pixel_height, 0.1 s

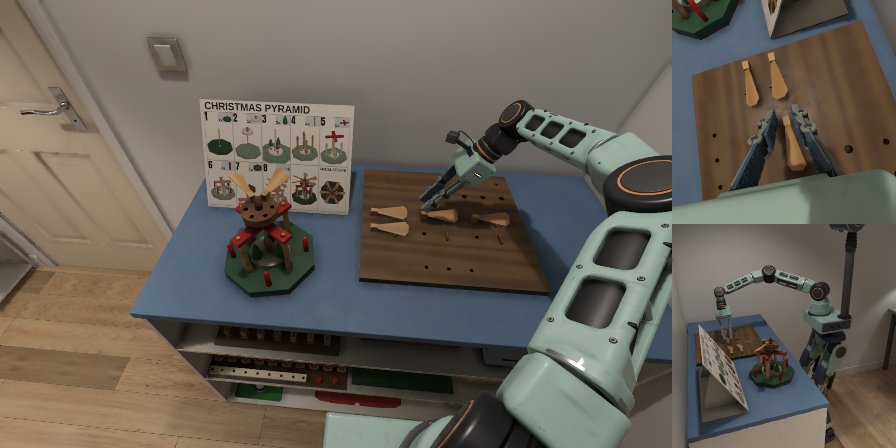R 249 597 621, -52 86 3, 9 2 100, 26. Base. Head 5 48. Camera 680, 0 74 67, 100 0 0

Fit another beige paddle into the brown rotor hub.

R428200082500500500500 B500500500 E500500
